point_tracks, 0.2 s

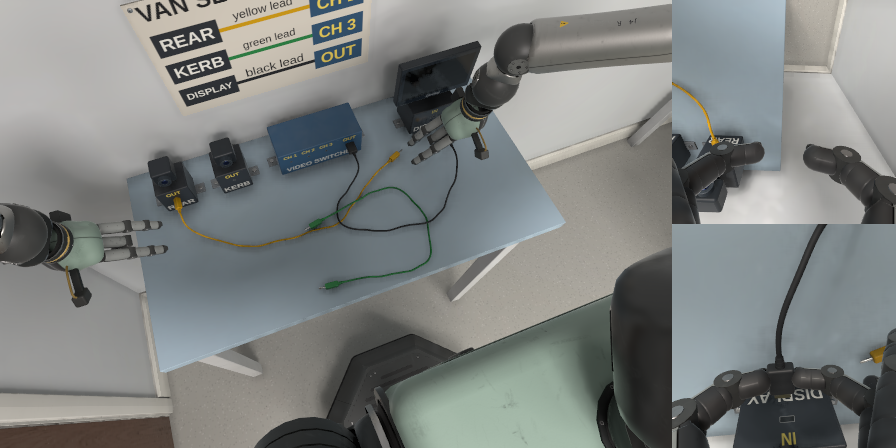R 255 -191 931, -9 23 97, -93 32 -16, 15, tips 0 -19 129, 23 89 140, 0 13 130, -23 78 145. L -417 54 732, -5 18 98, -95 28 -10, 29, tips 0 24 129, 23 -102 130, 0 -23 131, -23 -102 129. Base. Camera 824, -3 -41 -91
0: (467.5, 114.3, 0.814)
1: (452.8, 137.6, 0.933)
2: (439.3, 142.0, 0.928)
3: (0.000, -0.019, 0.129)
4: (0.023, 0.089, 0.140)
5: (0.000, 0.013, 0.130)
6: (-0.023, 0.078, 0.145)
10: (63.8, 244.7, 0.614)
11: (90.2, 257.2, 0.730)
12: (117.8, 249.2, 0.735)
13: (0.000, 0.024, 0.129)
14: (0.023, -0.102, 0.130)
15: (0.000, -0.023, 0.131)
16: (-0.023, -0.102, 0.129)
base: (0.000, 0.000, 0.000)

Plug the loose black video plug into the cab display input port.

0: (463.8, 109.9, 0.820)
1: (446.8, 134.7, 0.938)
2: (439.0, 137.2, 0.935)
3: (0.000, -0.002, 0.118)
5: (0.000, -0.013, 0.112)
10: (63.9, 244.7, 0.614)
11: (90.2, 257.2, 0.730)
12: (117.8, 249.2, 0.735)
